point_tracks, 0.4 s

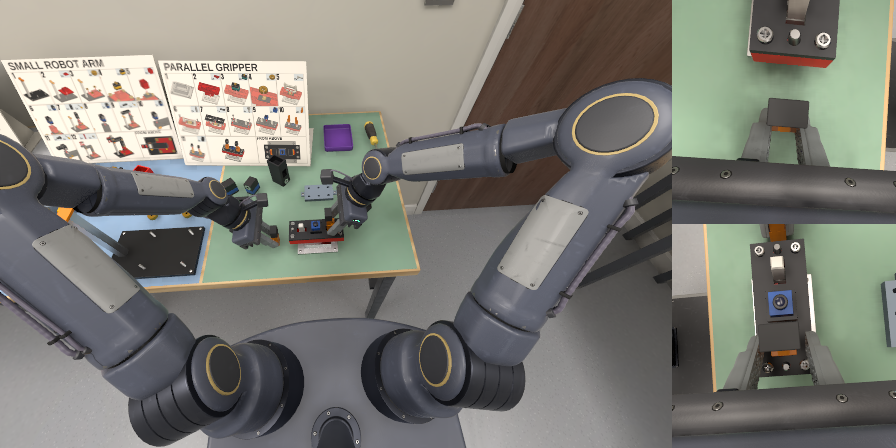R -10 -3 688, -47 50 73, -7 -85 53, 40. L -172 41 738, 47 44 77, 7 85 -53, 21. Base. Head -4 58. Camera 670, 0 -53 -85
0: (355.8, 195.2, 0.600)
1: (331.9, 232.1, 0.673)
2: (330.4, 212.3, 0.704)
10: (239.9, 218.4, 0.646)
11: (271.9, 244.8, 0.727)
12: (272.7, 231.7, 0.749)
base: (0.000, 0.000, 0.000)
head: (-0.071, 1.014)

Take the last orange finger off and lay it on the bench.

0: (355.8, 195.2, 0.601)
1: (331.9, 232.1, 0.673)
2: (330.4, 212.4, 0.704)
10: (239.2, 218.0, 0.643)
11: (271.2, 247.8, 0.720)
12: (272.3, 228.2, 0.751)
